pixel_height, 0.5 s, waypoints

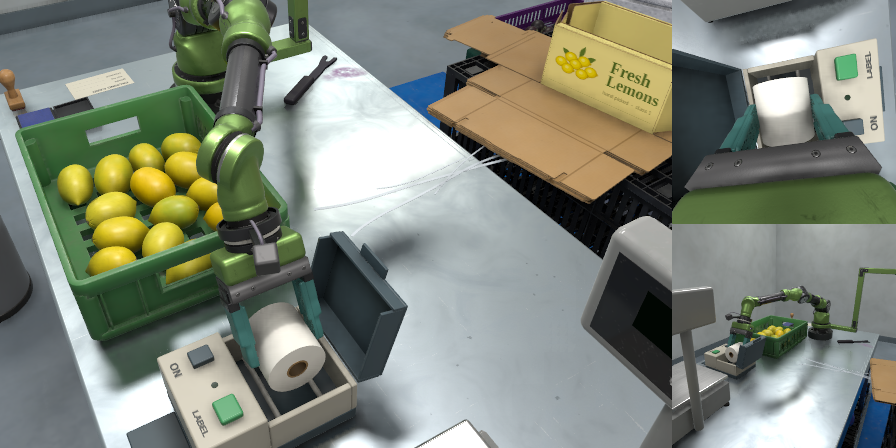R -64 596 467, 22 90 -38, -87 0 -50, 71. Camera 701, 0 67 75, 100 0 0

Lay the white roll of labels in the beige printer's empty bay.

R284356075500500500490
